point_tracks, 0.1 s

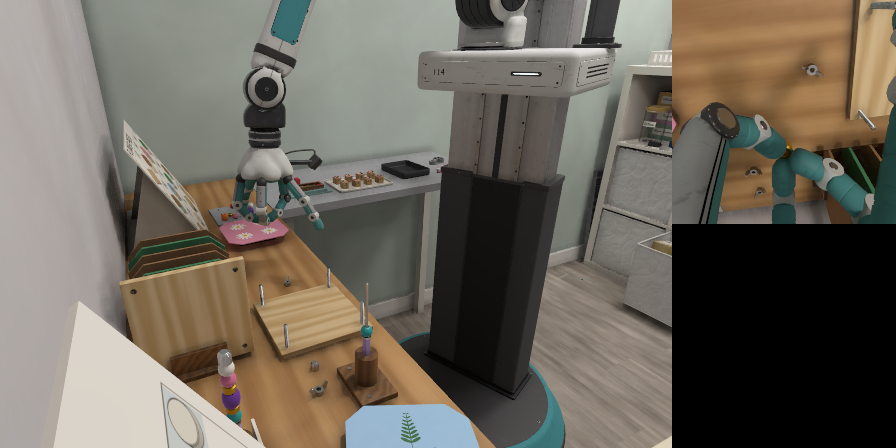R -137 -3 849, -3 95 30, -58 23 -78, 8, tips 0 -11 133, 104 -34 136, 7 10 132, -7 10 133, -104 -34 136. Camera 444, -2 -92 -38
0: (264.2, 160.8, 0.813)
1: (270.2, 219.9, 0.860)
2: (260.2, 223.1, 0.839)
3: (0.000, -0.011, 0.133)
4: (0.104, -0.034, 0.136)
5: (0.007, 0.010, 0.132)
6: (-0.007, 0.010, 0.133)
7: (-0.104, -0.034, 0.136)

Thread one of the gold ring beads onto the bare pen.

0: (274.7, 161.7, 0.764)
1: (279.3, 224.9, 0.807)
2: (271.8, 227.4, 0.792)
3: (0.000, -0.009, 0.131)
5: (0.006, 0.008, 0.131)
6: (-0.006, 0.008, 0.131)
